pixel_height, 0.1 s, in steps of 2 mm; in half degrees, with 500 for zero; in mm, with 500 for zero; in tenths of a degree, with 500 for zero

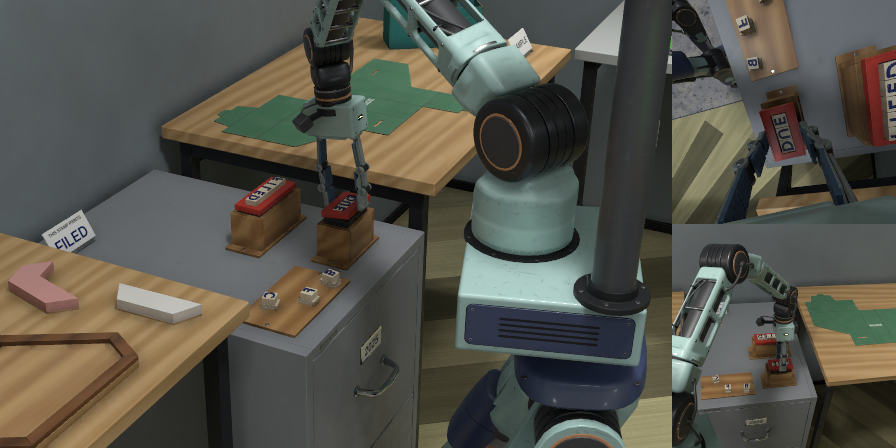R 18 875 1803, 12 99 -5, -88 13 45, 52. Base. Camera 1694, 0 46 89, 100 0 0

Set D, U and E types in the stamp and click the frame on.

R345196408505500511492 B500500500
